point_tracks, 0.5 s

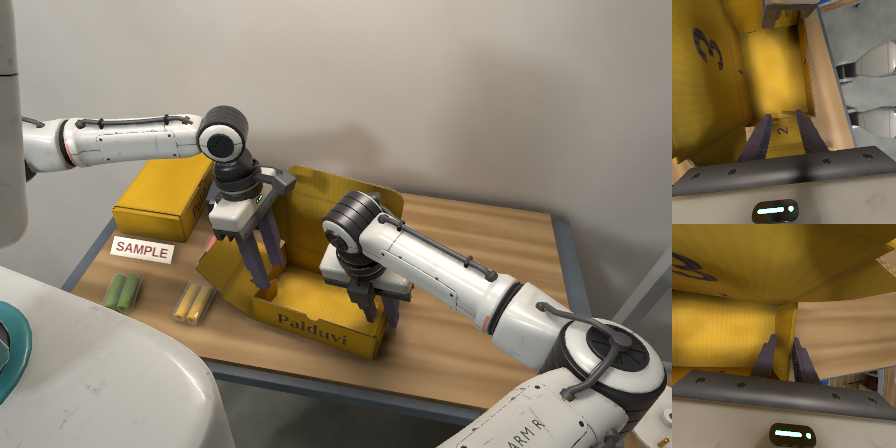R 77 151 791, 21 59 78, 92 15 -37, 28. L -113 77 811, 15 77 62, -34 63 -70, 45. Base. Camera 1517, 4 -71 -71
0: (370.0, 277.8, 0.698)
1: (367.8, 311.4, 0.799)
2: (395.3, 317.8, 0.782)
10: (249.7, 212.9, 0.737)
11: (259.6, 282.2, 0.789)
12: (276.5, 255.6, 0.834)
base: (0.000, 0.000, 0.000)

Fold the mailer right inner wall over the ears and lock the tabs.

0: (373.9, 281.8, 0.702)
1: (377.8, 316.3, 0.800)
2: (394.6, 320.1, 0.788)
10: (250.3, 217.1, 0.745)
11: (259.2, 285.8, 0.796)
12: (276.0, 259.3, 0.842)
